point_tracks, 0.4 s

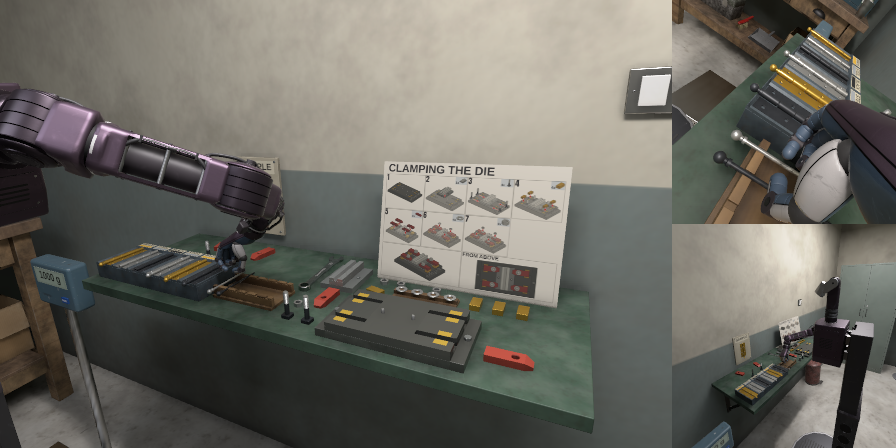R -258 121 1040, -5 99 13, -88 -10 47, 7, tips 14 25 90, 15 54 91, 5 36 62, -8 34 55, -17 33 50. Base. Camera 469, -5 -95 -29
0: (230.6, 223.9, 1.025)
1: (234.2, 273.2, 1.034)
2: (225.7, 271.5, 1.047)
3: (0.014, 0.025, 0.090)
4: (0.015, 0.054, 0.091)
5: (0.005, 0.036, 0.062)
6: (-0.008, 0.034, 0.055)
7: (-0.017, 0.033, 0.050)
base: (0.000, 0.000, 0.000)

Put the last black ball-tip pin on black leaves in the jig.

0: (231.0, 231.0, 1.028)
1: (234.9, 280.1, 1.037)
2: (226.3, 278.4, 1.050)
5: (0.005, 0.037, 0.061)
